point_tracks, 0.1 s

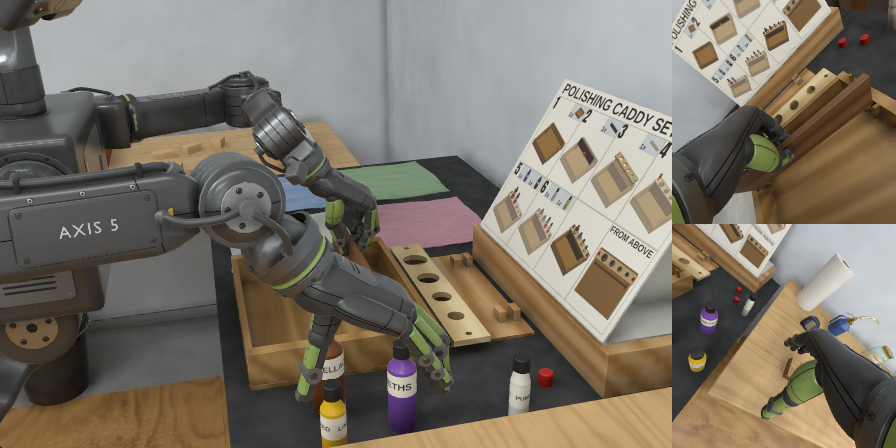R 30 142 638, 4 92 39, 98 -12 18, 96, tips 15 -12 123, 21 106 124, 4 106 125, -13 107 122, -28 104 102. L 27 38 1123, 3 90 43, -99 7 -8, 4, tips 15 -36 124, 21 -55 125, 4 -55 125, -12 -53 119, -27 -54 109. Base. Camera 591, -5 -92 -39
0: (364.2, 259.7, 0.592)
1: (305.5, 387.9, 0.628)
2: (427.9, 367.4, 0.649)
3: (0.015, -0.012, 0.123)
4: (0.021, 0.106, 0.124)
5: (0.004, 0.106, 0.125)
6: (-0.013, 0.107, 0.122)
7: (-0.028, 0.104, 0.102)
10: (349.9, 177.7, 1.072)
11: (344.1, 247.4, 1.122)
12: (359.1, 246.2, 1.124)
13: (0.015, -0.036, 0.124)
14: (0.021, -0.055, 0.125)
15: (0.004, -0.055, 0.125)
16: (-0.012, -0.053, 0.119)
17: (-0.027, -0.054, 0.109)
base: (0.000, 0.000, 0.000)

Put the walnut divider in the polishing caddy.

0: (364.1, 259.6, 0.592)
1: (305.6, 388.0, 0.628)
2: (428.0, 367.4, 0.649)
10: (350.1, 179.7, 1.072)
11: (345.7, 249.1, 1.123)
12: (357.9, 248.1, 1.125)
13: (0.017, -0.061, 0.114)
14: (0.020, -0.038, 0.118)
15: (0.004, -0.051, 0.123)
16: (-0.012, -0.051, 0.119)
